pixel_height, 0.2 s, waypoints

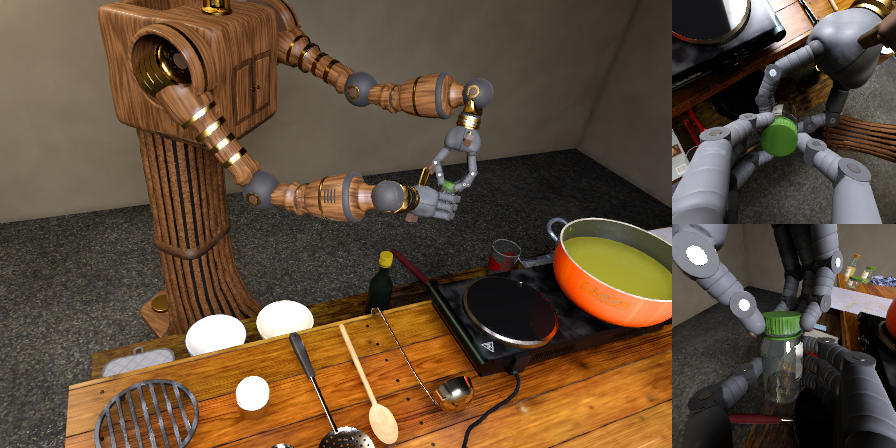R 339 676 1052, 74 38 56, 65 -17 -74, 39, tips 0 -31 144, 23 26 146, 0 26 146, -23 24 146. L 352 628 1080, -18 91 -36, -96 -8 28, 35, tips 0 21 144, 23 -19 146, 0 -31 146, -23 -17 145. Camera 844, 5 59 81, 100 -8 0

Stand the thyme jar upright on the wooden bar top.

R442201169500500500485t500531488i500483495m500483494r500482495 L449181217500500500485t500474488i500516494m500523494r500510497
